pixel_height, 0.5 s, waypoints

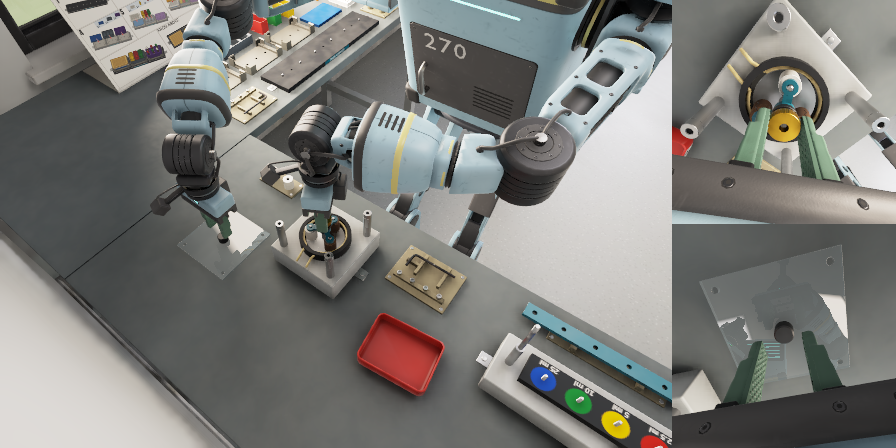R -270 728 544, -1 100 0, -79 0 62, 36. L -45 663 509, 0 100 0, 15 0 99, 29. Base. Camera 781, -3 80 60, 100 3 0

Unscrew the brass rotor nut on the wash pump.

R218225053 L323218119500370500471 B500500500
